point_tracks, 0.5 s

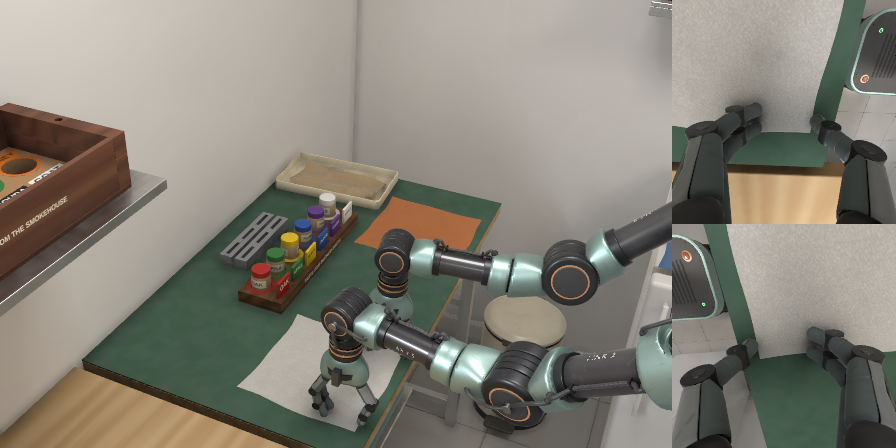R 104 249 1637, -3 84 54, -90 -27 35, 54, tips 0 -38 145, 12 33 146, -12 33 147. L 13 347 1481, -3 84 55, 90 26 -35, 53, tips 0 38 146, 12 -32 147, -12 -33 146. Base. Camera 1106, 2 -84 -54
0: (390.3, 299.1, 1.572)
1: (402.8, 351.2, 1.624)
2: (369.6, 339.7, 1.650)
3: (0.000, -0.038, 0.145)
4: (0.012, 0.033, 0.146)
5: (-0.012, 0.033, 0.147)
10: (344.1, 362.6, 1.416)
11: (359.8, 417.7, 1.469)
12: (324.1, 404.2, 1.494)
13: (0.000, 0.038, 0.146)
14: (0.012, -0.032, 0.147)
15: (-0.012, -0.033, 0.146)
base: (0.000, 0.000, 0.000)

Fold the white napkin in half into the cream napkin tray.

0: (390.4, 302.0, 1.575)
1: (391.1, 349.9, 1.636)
2: (382.1, 346.8, 1.643)
3: (0.000, -0.007, 0.138)
4: (0.012, 0.008, 0.141)
5: (-0.012, 0.007, 0.141)
10: (344.3, 365.7, 1.419)
11: (347.3, 415.8, 1.481)
12: (337.5, 412.2, 1.488)
13: (0.000, 0.008, 0.139)
14: (0.012, -0.007, 0.141)
15: (-0.012, -0.008, 0.141)
